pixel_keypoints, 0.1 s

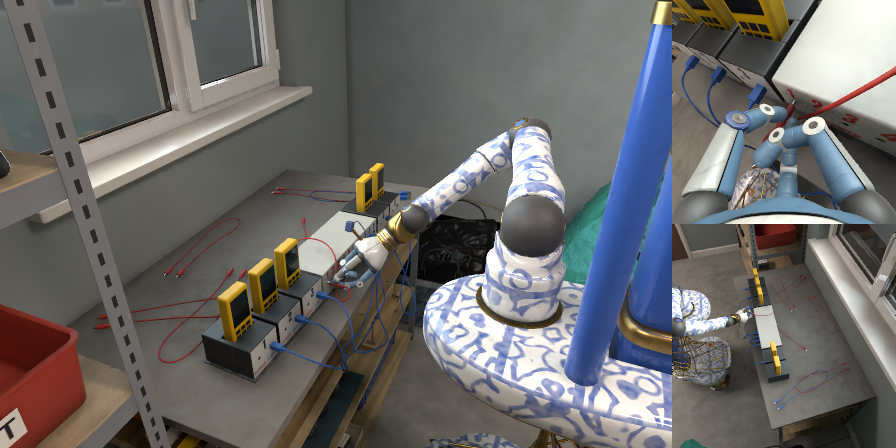R 3 145 1194, -77 64 7, 26 22 94, 11, tips 0 -5 142, -18 -11 96, -6 14 146. Base. Camera 1501, -4 -88 -47

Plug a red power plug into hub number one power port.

R535539501499583504501584498t500514490i500500500m510477489 B500500500
